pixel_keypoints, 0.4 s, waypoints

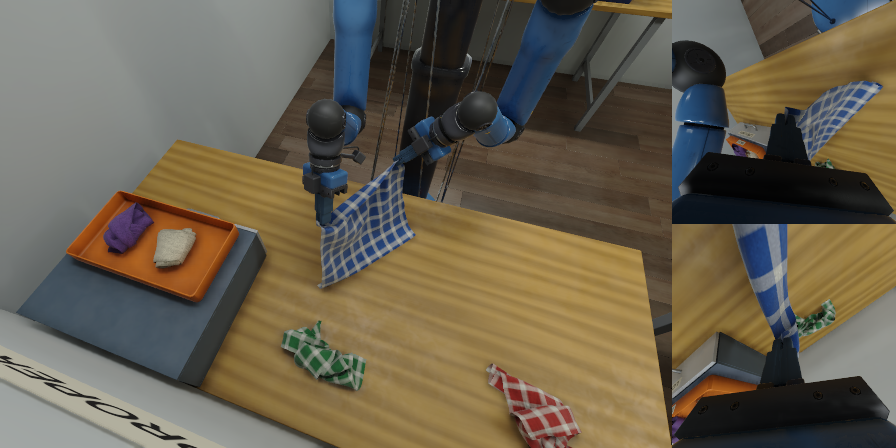R -29 -16 764, -5 85 52, 69 40 -60, 2. L 167 -168 853, -56 29 78, 50 86 4, 2. Base. Camera 885, -4 -54 -84

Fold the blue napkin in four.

R489416498483486500492492494 L602369498567409498561394497 B500500500
